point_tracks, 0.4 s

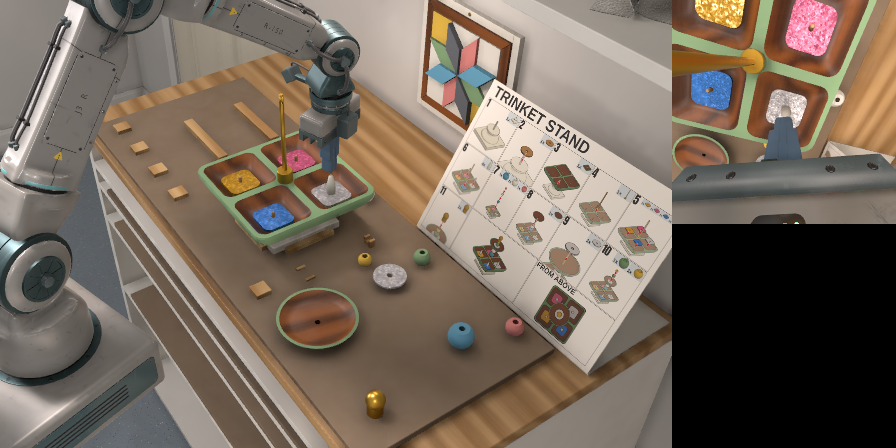R -12 -104 1416, -2 74 67, 58 -54 62, 0. Base. Camera 995, 0 -76 -65
0: (329.6, 103.8, 1.336)
1: (324.9, 165.3, 1.410)
2: (331.7, 159.6, 1.422)
base: (0.000, 0.000, 0.000)

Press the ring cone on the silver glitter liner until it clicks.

0: (328.1, 104.7, 1.340)
1: (325.0, 167.0, 1.411)
2: (332.0, 161.3, 1.424)
